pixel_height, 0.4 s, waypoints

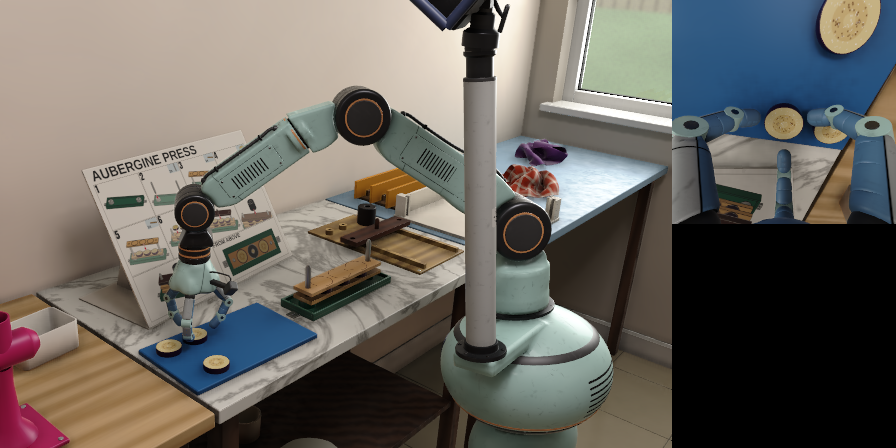R -246 694 1217, -2 100 -1, -88 -2 -47, 58, tips 0 -37 139, 32 19 139, -32 19 139. Base. Camera 721, 2 36 93, 100 -5 0

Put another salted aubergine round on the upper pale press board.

R194336007501500497493t500504498i496497499m504497499 B500500500
